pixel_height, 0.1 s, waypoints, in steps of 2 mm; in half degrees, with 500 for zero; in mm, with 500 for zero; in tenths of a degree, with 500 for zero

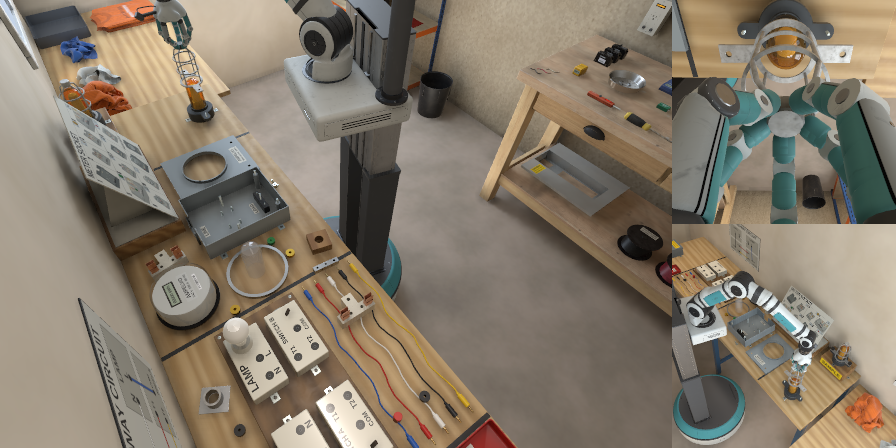R -554 701 1378, 1 100 1, 33 -1 94, 22, tips 0 -18 146, 19 -6 146, 11 16 146, -11 15 147, -17 -5 146. Base. Camera 1889, 0 78 62, 100 0 0

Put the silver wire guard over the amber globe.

R184061559499502502486t500514492i480509488m485482486r514481486l520509487 B500501500
